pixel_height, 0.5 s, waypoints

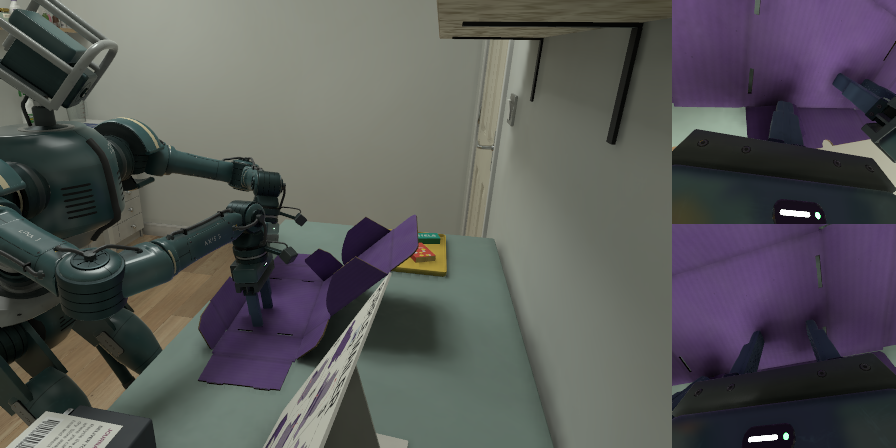R -144 507 823, 13 99 -2, -15 0 -99, 60. L -168 489 958, -6 93 -36, -13 -36 -92, 0. Base. Camera 523, 1 35 94, 100 -2 0

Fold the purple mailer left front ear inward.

R262316003499500500501 L283271043500500500500
